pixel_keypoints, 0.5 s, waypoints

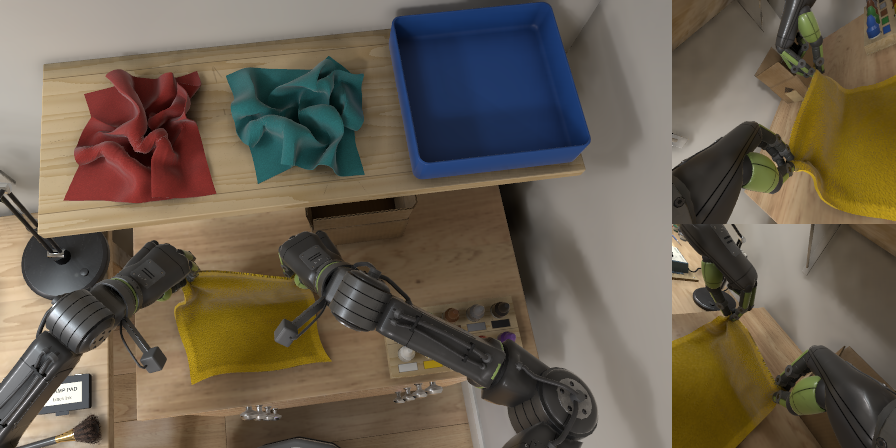R -64 81 956, -13 30 94, -55 -81 19, 0, tips 15 38 125, 26 49 125, 7 51 126, -10 43 56, -22 42 51. L -255 91 964, -2 17 98, -65 75 -15, 0, tips 19 -44 122, 24 -59 126, 7 -53 124, -11 -43 56, -22 -42 51. Base. Camera 1044, 1 -32 -95

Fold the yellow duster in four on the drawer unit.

R467544501464580501458565501t504534483i493483492m497484490r500500500l500500500 L324571501t499479489i497516494m498510494r500500500l501500501 B500500500
